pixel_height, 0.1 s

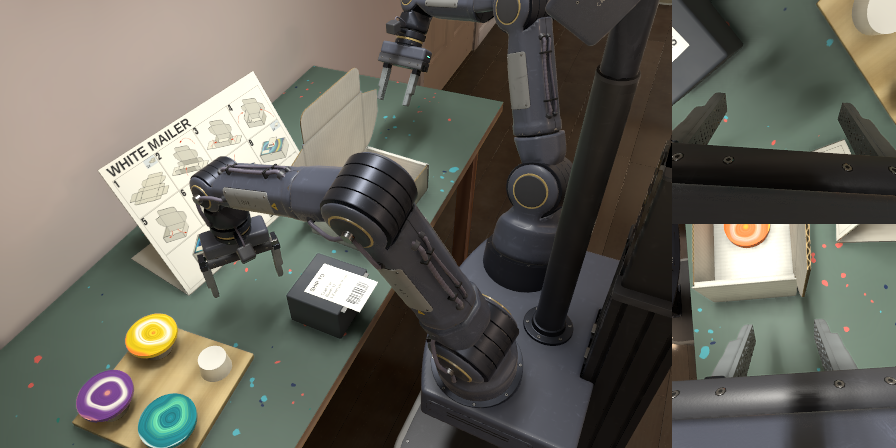R 76 712 1181, -32 81 -50, -84 0 54, 57. L -229 767 686, 1 100 -1, -94 0 -35, 110. Base. Camera 872, -6 68 73, 100 9 0

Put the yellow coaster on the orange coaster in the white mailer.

R393097161 L217290101500500501500 B500500500
